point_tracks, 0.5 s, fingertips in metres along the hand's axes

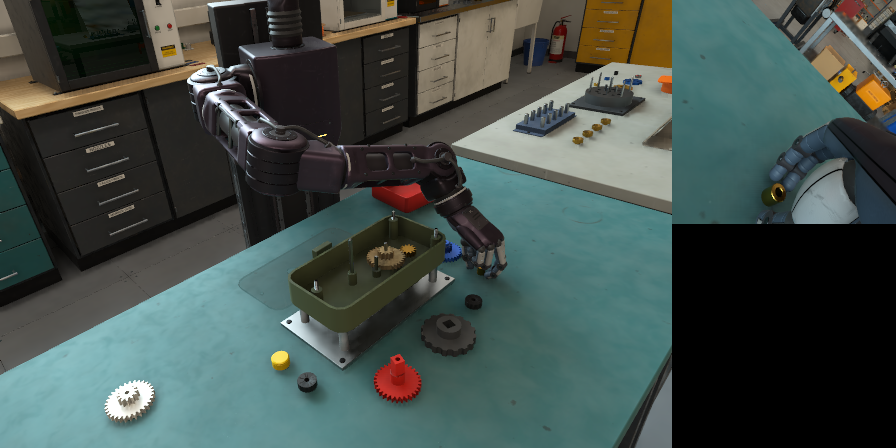R 253 76 837, 6 86 51, 75 29 -60, 24, tips 12 21 104, 20 57 105, 5 57 105, -8 34 55, -18 33 50. Camera 518, -6 -86 -51
0: (486.0, 206.0, 0.776)
1: (468.1, 261.9, 0.850)
2: (491.2, 270.6, 0.824)
3 thumb: (0.012, 0.021, 0.104)
4 index: (0.020, 0.057, 0.105)
5 middle: (0.005, 0.057, 0.105)
6 ring: (-0.008, 0.034, 0.055)
7 little: (-0.018, 0.033, 0.050)

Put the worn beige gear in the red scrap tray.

0: (485.7, 180.0, 0.750)
1: (463.5, 238.8, 0.828)
2: (495.0, 249.4, 0.795)
3 thumb: (0.012, 0.014, 0.104)
4 index: (0.020, 0.064, 0.105)
5 middle: (0.005, 0.064, 0.105)
6 ring: (-0.008, 0.034, 0.056)
7 little: (-0.017, 0.033, 0.049)
